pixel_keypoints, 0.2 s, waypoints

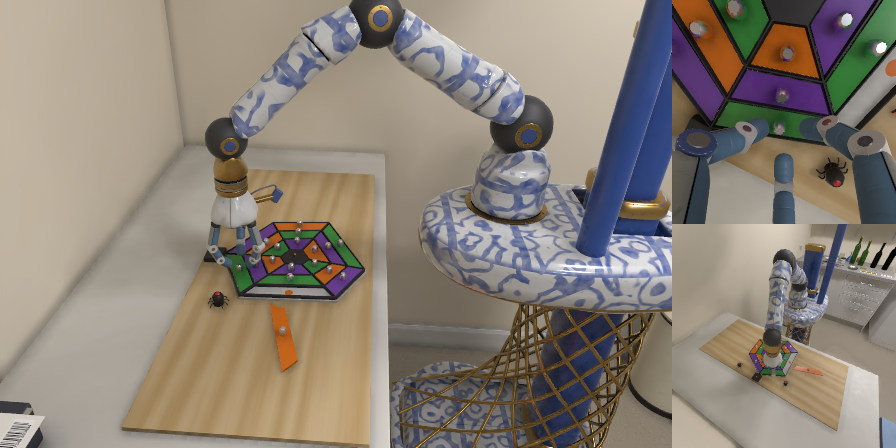R -193 65 1090, -1 85 52, 2 52 -85, 31, tips 0 -24 147, 20 12 147, -20 12 147. Base. Camera 675, 2 -86 -51

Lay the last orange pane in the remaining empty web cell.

R403471467412540472407565466t500499500i501500500m500500500 B500500500
